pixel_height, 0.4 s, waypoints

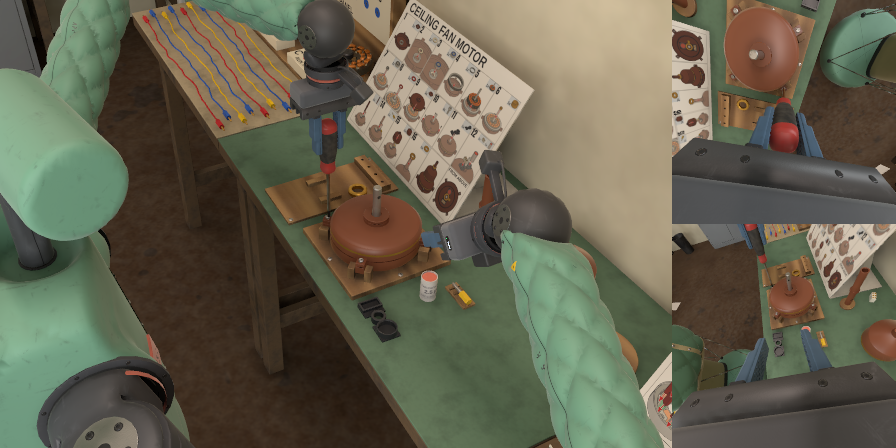R 151 718 825, -34 64 69, 90 0 44, 46. L -18 747 1090, 0 100 -1, -89 0 -46, 29. Camera 963, 0 65 76, 100 1 0

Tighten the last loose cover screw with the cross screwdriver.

R446232244500500500500 L327142216500390500471
